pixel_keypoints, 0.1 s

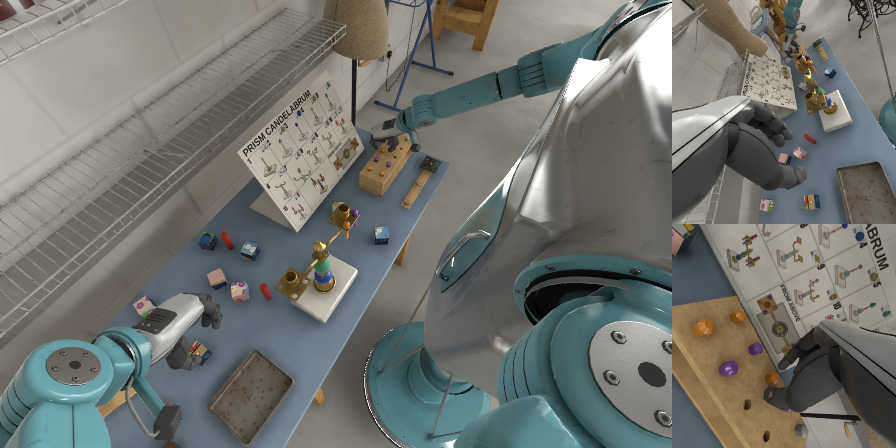R 154 -248 1108, 11 34 94, -95 -24 20, 18, tips 15 24 124, 15 70 126, 6 44 74. L -200 173 508, 3 56 83, -21 81 -54, 40, tips 15 -19 124, 24 -74 126, 6 -74 125. Base. Camera 875, -3 -56 -83

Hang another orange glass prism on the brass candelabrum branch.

R547354505550388505541386503t500499500i500500500m500500500 L331629499357705497375640502t500500500i500500500m499501500 B500500500
